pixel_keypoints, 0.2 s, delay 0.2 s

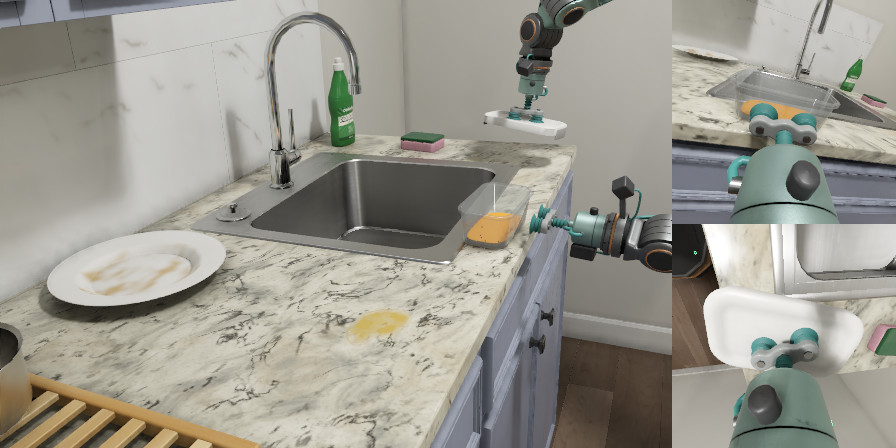R 415 -227 1396, -7 93 37, -97 -15 21, 0. L 323 -8 1027, -86 -19 47, 51 -34 79, 40. Camera 1340, -7 -93 -37

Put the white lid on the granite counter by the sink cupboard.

R689293546692371546683371544 L776513500
